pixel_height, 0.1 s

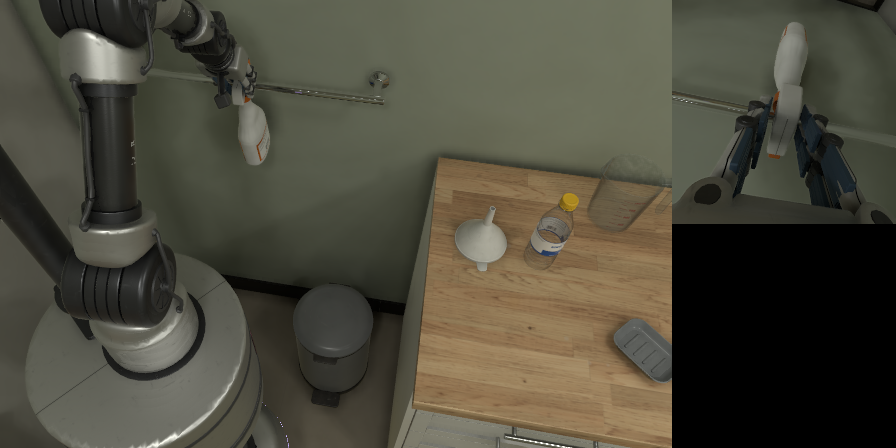R -206 820 932, 8 87 50, -98 -1 18, 36. Camera 1069, 0 82 57, 100 0 0

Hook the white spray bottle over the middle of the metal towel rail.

R237081257500500500540
